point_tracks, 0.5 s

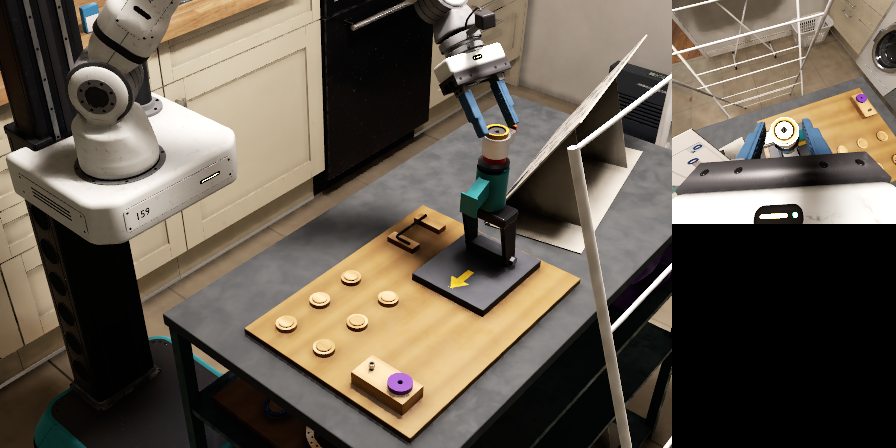R 255 -159 1361, 39 92 -6, -84 32 -43, 52. Base. Camera 969, -2 -81 -58
0: (465.2, 54.4, 1.369)
1: (512.2, 116.7, 1.376)
2: (478.0, 129.1, 1.345)
base: (0.000, 0.000, 0.000)

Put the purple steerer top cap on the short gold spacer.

0: (440.7, 43.9, 1.352)
1: (488.9, 107.1, 1.358)
2: (450.7, 119.4, 1.327)
